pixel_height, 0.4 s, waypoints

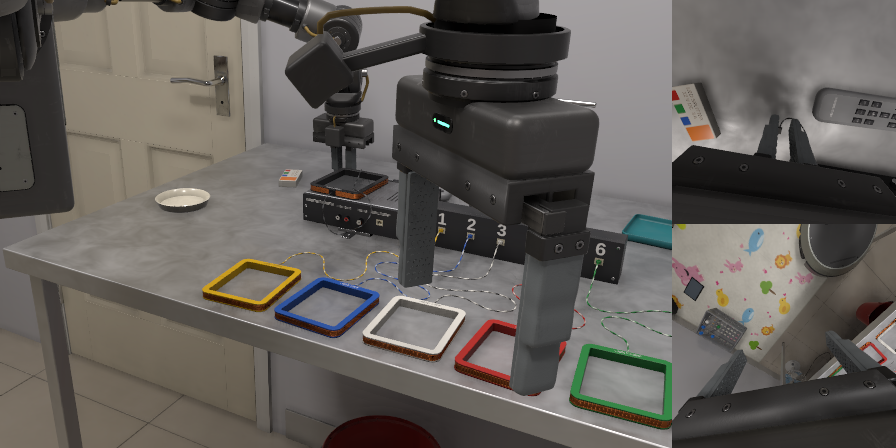R 74 184 336, 0 100 0, -37 0 93, 110. L 21 420 1308, 4 100 6, 88 0 -48, 16. Base. Camera 444, 0 37 93, 100 -1 0

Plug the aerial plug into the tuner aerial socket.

R466309260 L342181015500502500500 B500500500
